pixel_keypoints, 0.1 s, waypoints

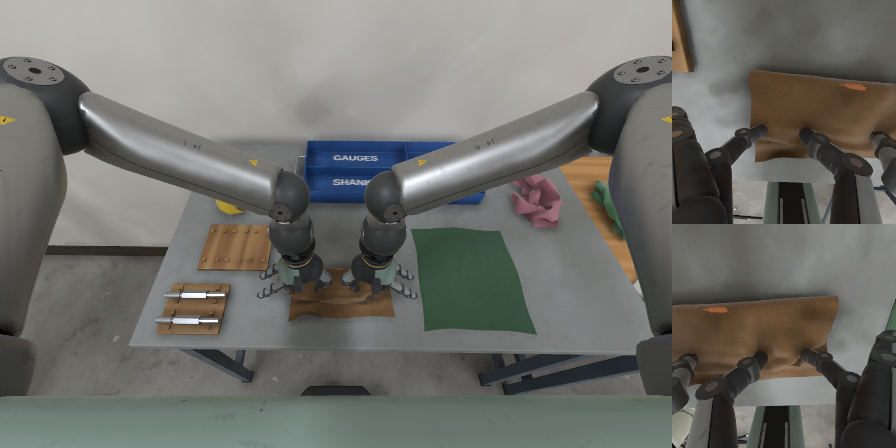R 75 148 669, -2 58 82, 100 1 1, 37, tips 0 -28 145, 23 101 131, 0 26 147, -23 101 131. L -70 148 672, 2 58 81, 100 -1 -2, 35, tips 0 27 144, 23 -103 129, 0 -26 146, -23 -101 131. Base. Head 0 54. Camera 669, 0 -58 -81

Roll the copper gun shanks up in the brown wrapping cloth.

R537565492521600493542601493t500500500i500503498m500500500r500502499 L463566492482600493456600493t500502501i500500500m500499500r500498498 B499500500 E499500
